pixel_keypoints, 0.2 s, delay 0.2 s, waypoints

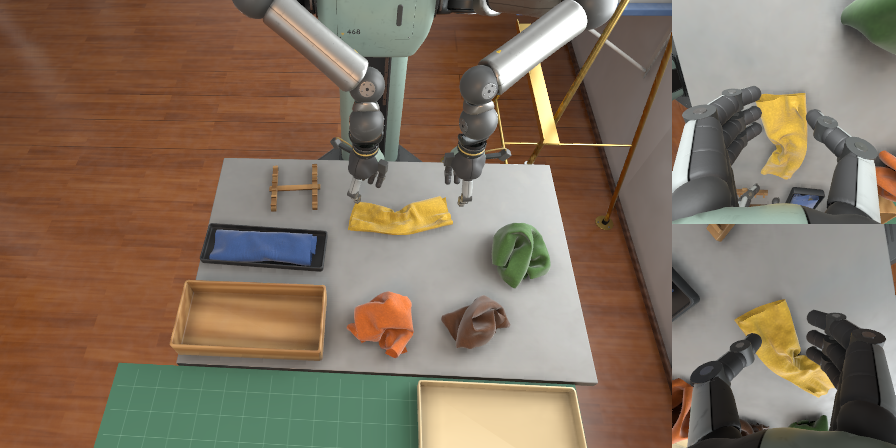R 71 -90 1253, 3 53 84, 53 -72 44, 50, tips 0 -34 145, 23 33 147, 0 33 147, -23 33 147. L 304 -85 1221, 4 55 83, 2 83 -55, 49, tips 0 34 145, 23 -33 147, 0 -33 146, -23 -33 147. Base. Camera 1870, -4 -54 -84

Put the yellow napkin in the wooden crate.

R525399501521463498528426504t500500500i500501500m500501500r500500500 L620397512615464510610427513t500500500i500501500m500500500r500501500 B500501500
